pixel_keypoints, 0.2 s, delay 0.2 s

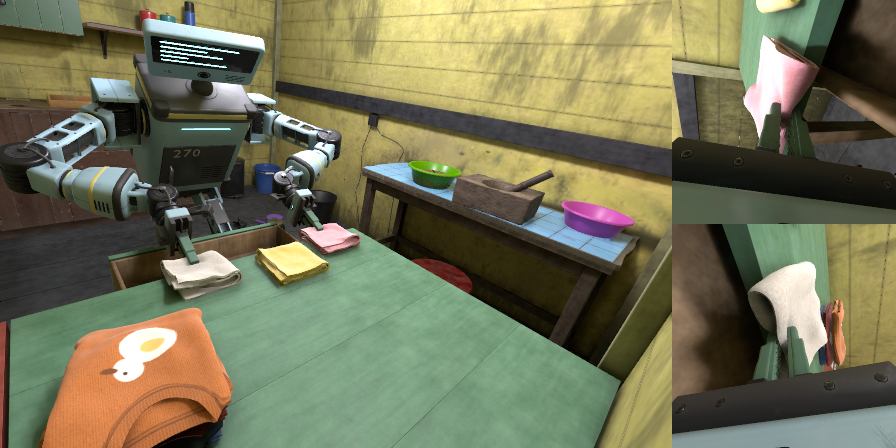R -320 85 727, 57 68 -47, 33 -71 -62, 9. L -53 16 955, 57 67 -48, -34 72 61, 9. Base. Camera 1203, 12 -91 -41

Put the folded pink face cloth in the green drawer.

R339499500356558498357549503 L460466499479508497481501502 B500500500
